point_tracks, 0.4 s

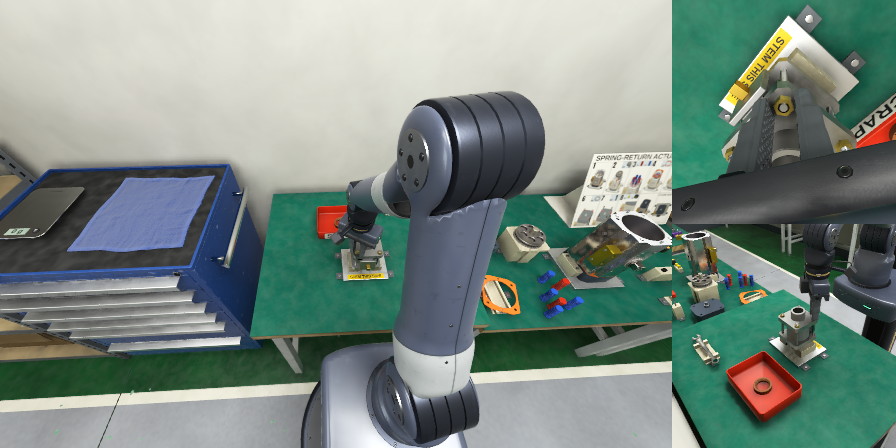R 64 78 731, 0 64 77, -86 -38 32, 20. Base. Head -3 50. Camera 753, 0 -64 -77
0: (359.8, 223.5, 0.639)
1: (362.7, 252.2, 0.725)
2: (350.8, 246.6, 0.737)
base: (0.000, 0.000, 0.000)
head: (-0.052, 0.872)

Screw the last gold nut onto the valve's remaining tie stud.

0: (359.8, 223.6, 0.639)
1: (361.2, 251.6, 0.726)
2: (352.3, 247.5, 0.736)
head: (-0.050, 0.870)
